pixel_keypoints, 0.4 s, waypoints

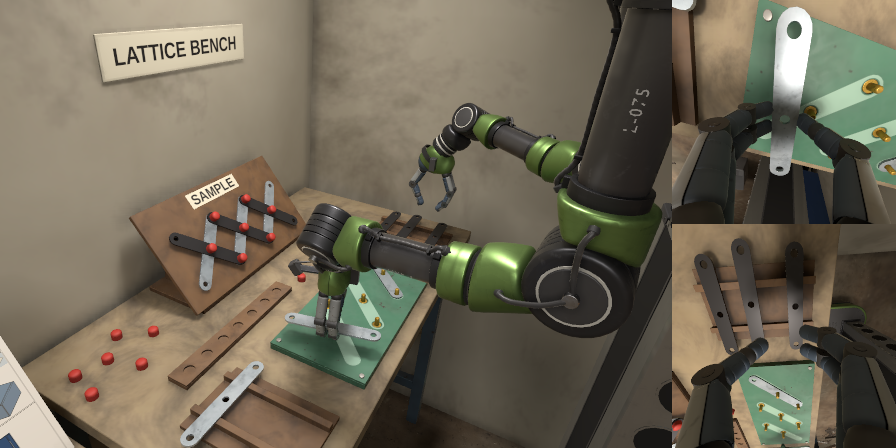R 249 -58 1179, -4 88 47, 90 24 -38, 34, tips 0 -26 145, 12 25 146, -12 25 146. L -7 189 839, -6 90 43, 27 -41 87, 23, tips 0 22 146, 12 -19 147, -12 -19 147. Base. Camera 613, 5 -88 -47

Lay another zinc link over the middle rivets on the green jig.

R599401500582462501605470499t500500500i500500500m500500500 L522532590523604573512611600t500491497i500506498m500508497 B500500500
